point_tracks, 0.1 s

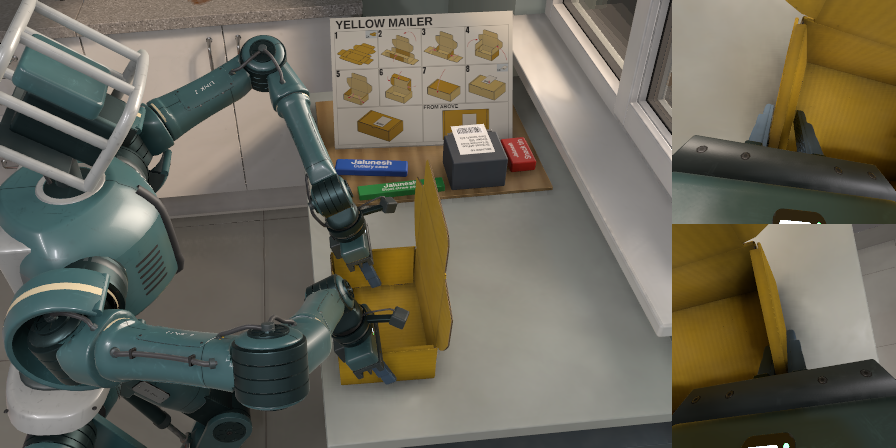R 87 252 1305, 47 66 59, 6 64 -76, 9. L 72 96 1483, 38 69 61, 6 64 -77, 30. Base. Camera 1056, -5 -76 -64
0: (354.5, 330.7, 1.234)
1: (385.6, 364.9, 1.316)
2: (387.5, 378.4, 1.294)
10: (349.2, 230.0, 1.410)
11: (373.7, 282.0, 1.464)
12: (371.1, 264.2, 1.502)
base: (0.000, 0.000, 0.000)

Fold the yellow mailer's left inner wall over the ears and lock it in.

0: (354.7, 332.3, 1.235)
1: (386.5, 366.5, 1.316)
2: (388.4, 378.8, 1.296)
10: (359.8, 229.6, 1.409)
11: (374.7, 282.5, 1.469)
12: (372.5, 267.5, 1.501)
